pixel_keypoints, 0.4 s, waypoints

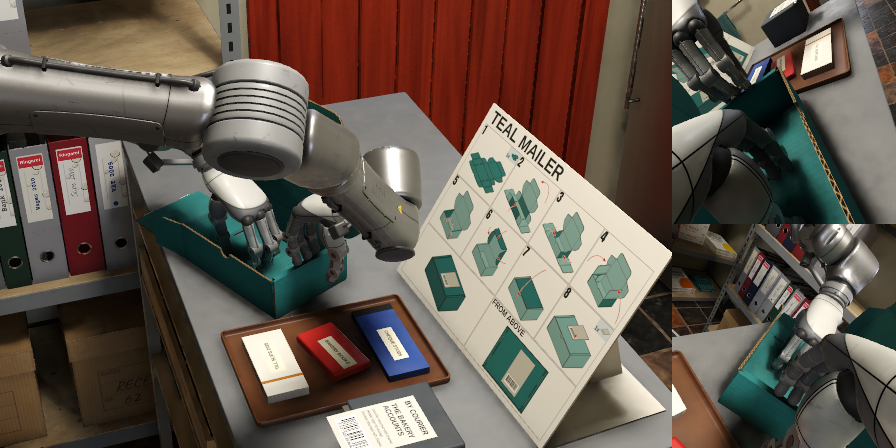R -29 59 1579, -7 79 61, -69 -48 54, 44, tips 14 21 135, 25 80 135, 6 80 133, -11 82 132. L -149 48 1712, 1 83 55, -77 -35 54, 46, tips 13 -19 133, 25 -81 135, 6 -82 135, -11 -84 132. Base. Camera 1864, 0 -83 -55

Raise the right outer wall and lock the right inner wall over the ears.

R484466503497585500464550503t500498499i499504501m501507505r500502500 L399442500390530499417551501t500493500i500503500m500503500r500502500 B500500500
